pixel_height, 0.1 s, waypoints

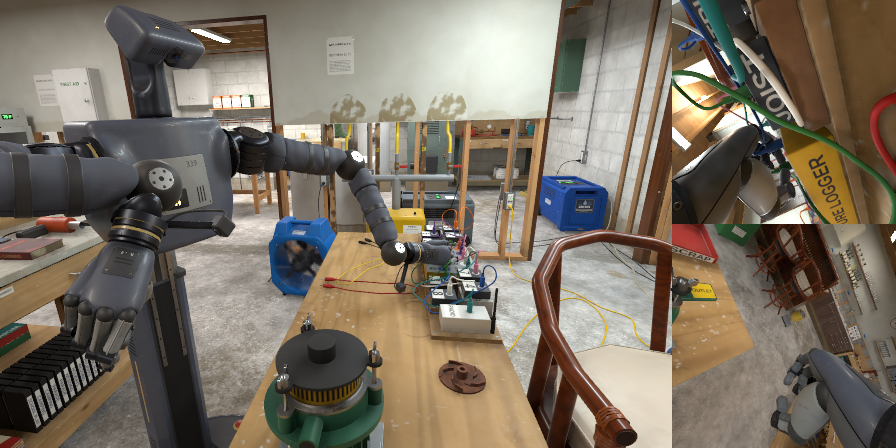R -280 280 382, -33 94 -7, 22 0 -98, 7, tips 18 31 107, 18 64 108, 7 43 74, -10 40 66, -21 39 60. L 328 455 1095, 44 26 86, -90 3 44, 0, tips 18 -35 106, 18 -58 107, 6 -44 69, -10 -42 60, -22 -40 55. Base. Camera 532, -1 30 96, 100 3 0

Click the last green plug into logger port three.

R112357252500501500501t500499500i500500500m500500500r500500500l501500499 L441247106502501500509t499505502i499493500m500500507r500501505l500500502 B500500500
